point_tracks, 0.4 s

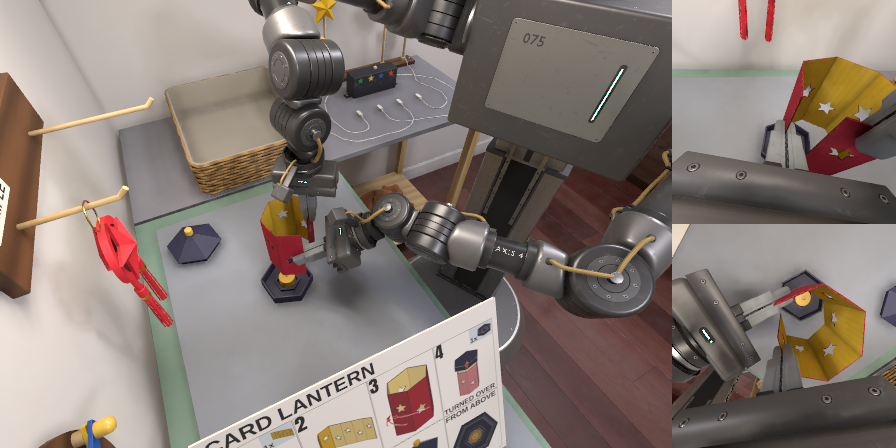R -52 -20 699, 1 65 76, -99 -9 9, 1. L -71 66 707, -86 37 36, -5 -76 65, 1. Base. Camera 717, -1 -65 -76
0: (303.7, 165.3, 0.608)
1: (313.7, 213.2, 0.698)
2: (303.4, 212.3, 0.700)
10: (352.4, 234.7, 0.664)
11: (299.5, 251.8, 0.714)
12: (299.4, 260.5, 0.700)
base: (0.000, 0.000, 0.000)

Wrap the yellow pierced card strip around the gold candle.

0: (287.9, 187.5, 0.596)
1: (298.6, 235.2, 0.683)
2: (290.9, 230.1, 0.691)
10: (343.9, 241.5, 0.672)
11: (292.0, 261.6, 0.716)
12: (292.5, 269.9, 0.703)
